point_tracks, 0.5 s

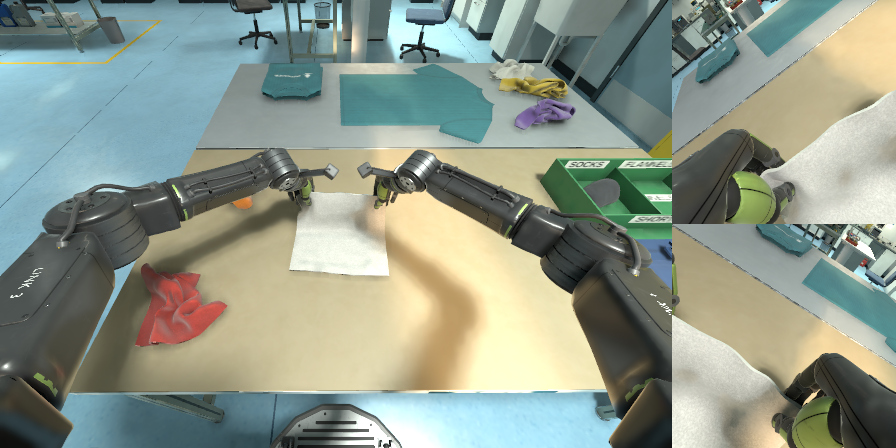R 110 -54 763, -17 66 73, -4 -75 66, 0, tips 14 43 122, 16 58 125, 4 57 124, -12 53 121, -28 55 109. L -76 -58 768, 9 66 74, -5 75 -66, 0, tips 17 -50 121, 23 -59 127, 3 -53 124, -13 -50 122, -27 -52 109. Base. Head 0 50. Camera 1439, 0 -64 -77
0: (389.6, 167.3, 0.676)
1: (376.2, 205.5, 0.757)
2: (375.2, 200.4, 0.770)
3: (0.014, 0.043, 0.122)
4: (0.016, 0.058, 0.125)
5: (0.004, 0.057, 0.124)
6: (-0.012, 0.053, 0.121)
7: (-0.028, 0.055, 0.109)
10: (299.1, 165.9, 0.679)
11: (306.7, 204.3, 0.761)
12: (307.6, 199.2, 0.775)
13: (0.017, -0.050, 0.121)
14: (0.023, -0.059, 0.127)
15: (0.003, -0.053, 0.124)
16: (-0.013, -0.050, 0.122)
17: (-0.027, -0.052, 0.109)
base: (0.000, 0.000, 0.000)
head: (0.001, 0.872)

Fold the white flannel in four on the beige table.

0: (393.5, 184.7, 0.632)
1: (377.5, 216.1, 0.729)
2: (376.6, 209.5, 0.739)
3: (0.020, 0.073, 0.106)
4: (0.019, 0.038, 0.116)
5: (0.005, 0.049, 0.120)
10: (296.2, 182.0, 0.639)
11: (306.1, 213.3, 0.738)
12: (306.8, 206.6, 0.748)
13: (0.020, -0.075, 0.105)
14: (0.019, -0.035, 0.116)
15: (0.005, -0.045, 0.121)
16: (-0.013, -0.049, 0.122)
